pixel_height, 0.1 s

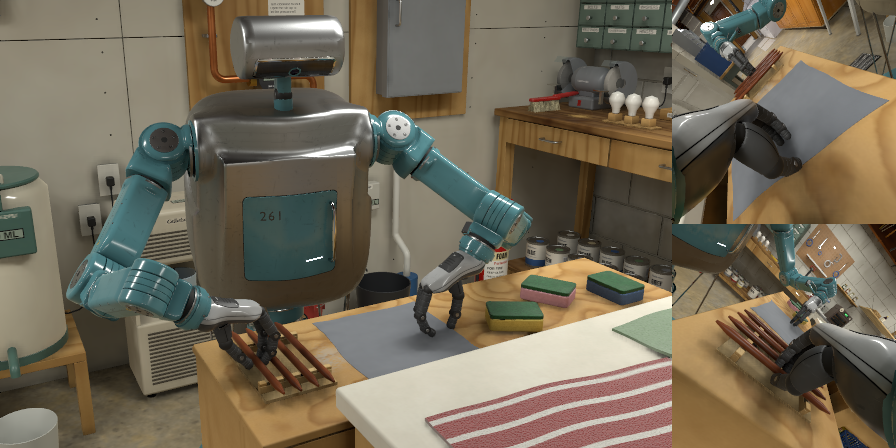R -134 532 990, 25 96 14, 85 -29 44, 8, tips 15 36 124, 21 59 125, 4 60 125. L 182 545 1136, 0 100 0, 90 0 43, 32, tips 15 -23 124, 21 -71 125, 4 -70 125. Base. Camera 560, 0 30 95, 100 1 0

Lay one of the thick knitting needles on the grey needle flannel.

R254356030500500500492t501505498i500495499m500499499 L439324013500500500501t500500500i500500500m500501500 B500500500
